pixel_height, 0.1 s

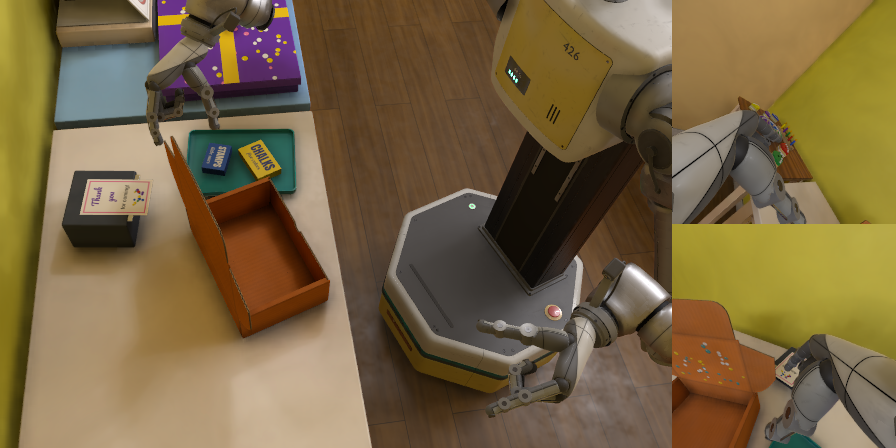R -208 835 729, 21 82 -53, -92 -2 -39, 55, tips 11 2 134, 16 99 136, 6 47 81, -10 43 71. L 249 802 308, -99 15 3, 3 2 100, 73, tips 9 10 133, 16 -110 135, 6 -47 81, -10 -43 71. Base. Camera 1016, 5 84 55, 100 -5 0

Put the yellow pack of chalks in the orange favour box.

R208132142507494503494t500503500i500498500m500500499r500501499 L490365214500500500501t500500500i501498500m500500500r500500501 B500500500
